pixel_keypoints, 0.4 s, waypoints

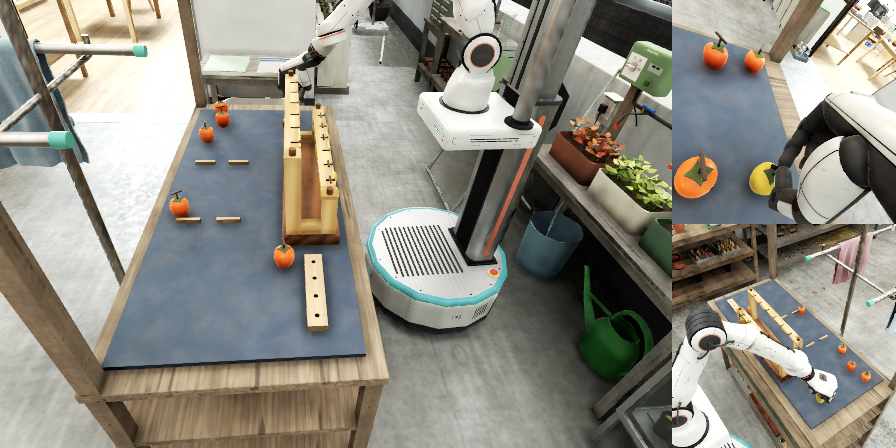R -153 -447 1451, -6 77 64, -84 -38 39, 0, tips 24 55 155, 26 76 157, 9 62 100, -14 57 90, -30 56 81. Base. Camera 1484, 6 -76 -64

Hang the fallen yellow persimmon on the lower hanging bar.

R457266499t501505498i501494497m500500493r500501493l500502495 B500500500
